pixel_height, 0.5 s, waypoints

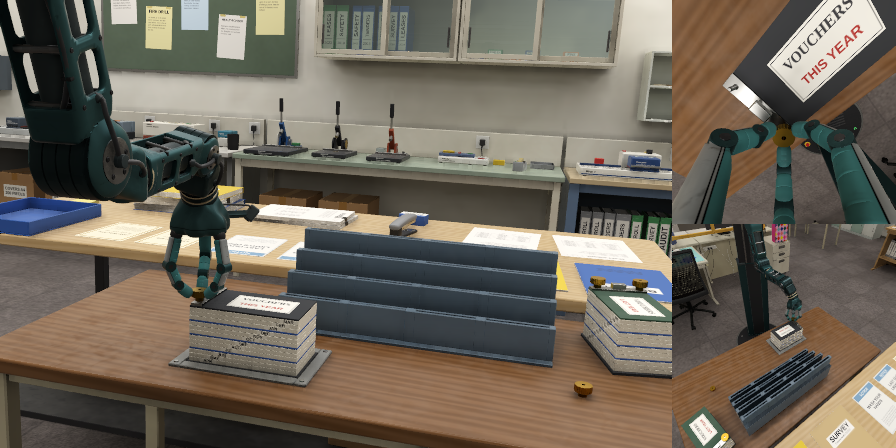R -210 331 1097, 0 100 0, 1 0 -100, 23, tips 0 -19 152, 17 10 153, -17 10 152. Base. Camera 461, 1 19 98, 100 -4 0

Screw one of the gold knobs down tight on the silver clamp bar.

R199285132500484500512t500494500i506504500m495503500 B500500500
